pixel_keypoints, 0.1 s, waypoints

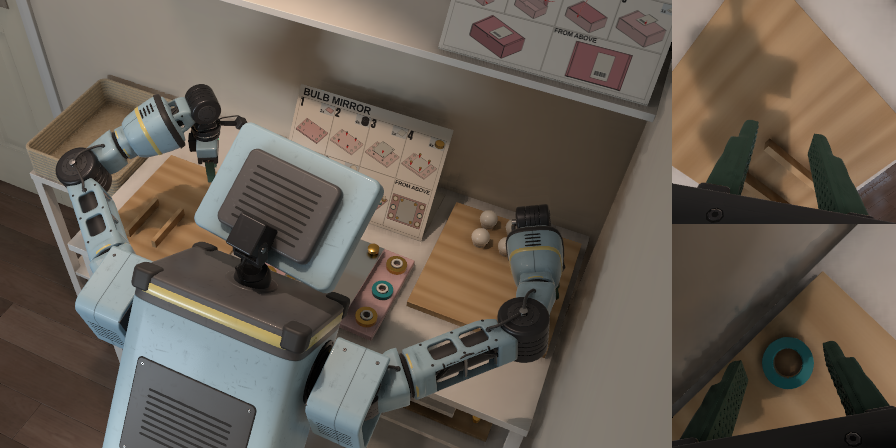R 477 176 1741, 21 88 42, -84 39 -38, 63. L -308 -133 1874, -2 67 74, 8 74 -67, 43. Base. Camera 1470, 2 -68 -74

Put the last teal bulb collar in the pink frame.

R698544500716600500691623500 L371364500 B500500500
